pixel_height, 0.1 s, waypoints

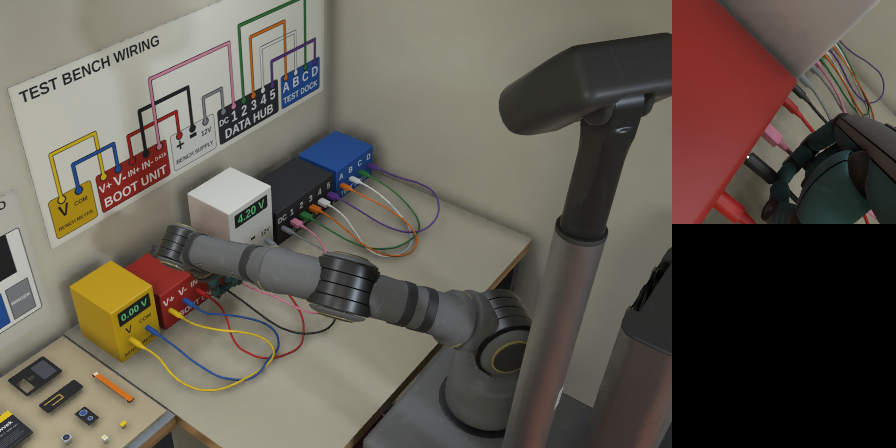R -189 961 1046, -4 100 4, 64 0 77, 0, tips 15 34 90, 16 45 91, 6 37 53. Base. Camera 995, 1 61 80, 100 -2 0

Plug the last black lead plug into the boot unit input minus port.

R222291034500508500500t504522484i505481484m500500500 B500501500
